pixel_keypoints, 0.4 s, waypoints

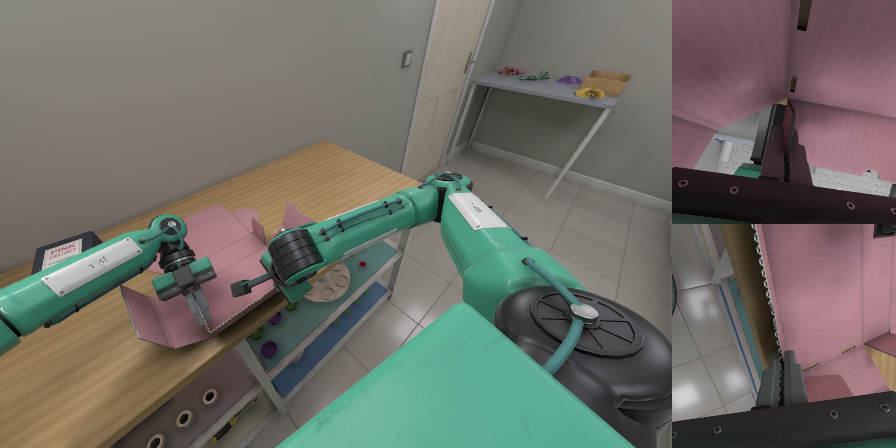R -133 144 583, -32 44 84, -61 -78 17, 2. L -283 204 536, 48 87 -10, 79 -38 48, 2. Base. Head -34 43. Camera 567, 0 -73 -68

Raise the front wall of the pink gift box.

R451568502445593503441586501 L347567508385628527354653488 B500500500
